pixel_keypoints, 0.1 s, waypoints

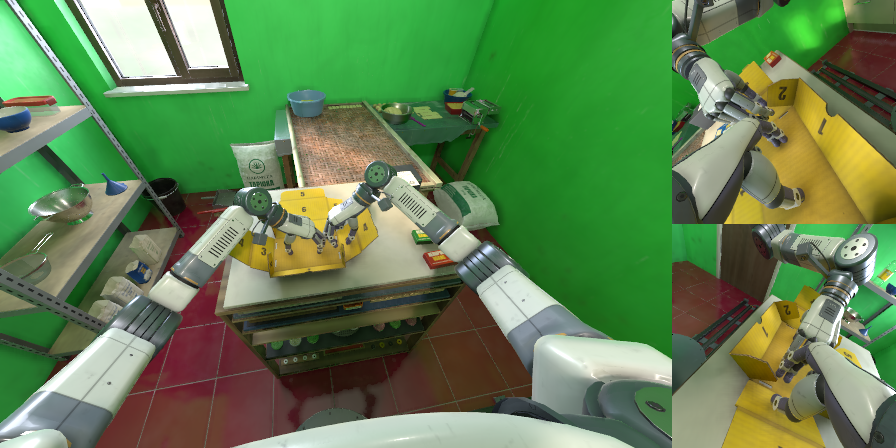R 17 52 672, 0 82 58, -99 8 -11, 24, tips 15 27 124, 24 66 126, 7 66 125, -10 40 65, -21 39 59. L -94 79 685, 1 69 73, -99 10 -9, 72, tips 15 -3 124, 23 -89 125, 6 -90 125, -10 -40 65, -22 -39 58. Base. Head -9 46. Camera 574, 0 -70 -72

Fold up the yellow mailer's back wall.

R500456545509506541493508540t500500500i500500500m500514503r500500500l500500499 L465503525452545519484541521t500500501i500498500m500499501r500500500l501500499 B500500500 E501500
